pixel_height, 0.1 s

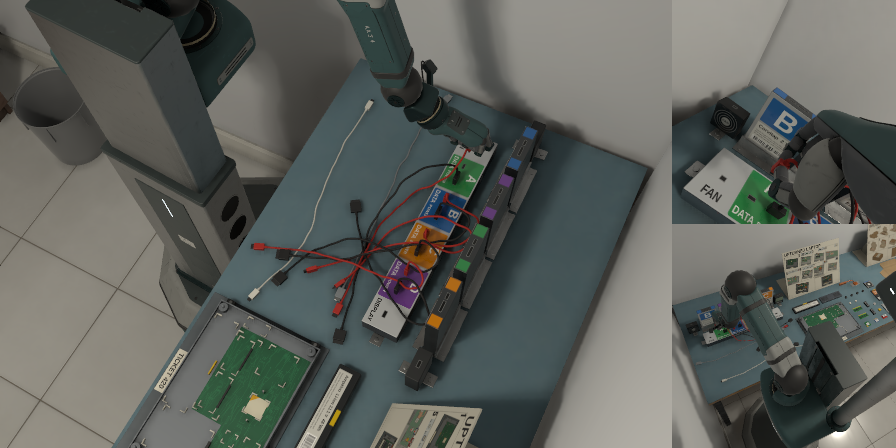R 174 1321 817, 16 98 10, 87 -9 -48, 0, tips 17 36 107, 19 53 110, 6 45 63. Base. Camera 1431, -7 89 45, 100 7 0

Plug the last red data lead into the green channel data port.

R466156074500500500501t504523484i505478481m500500500 B500500500
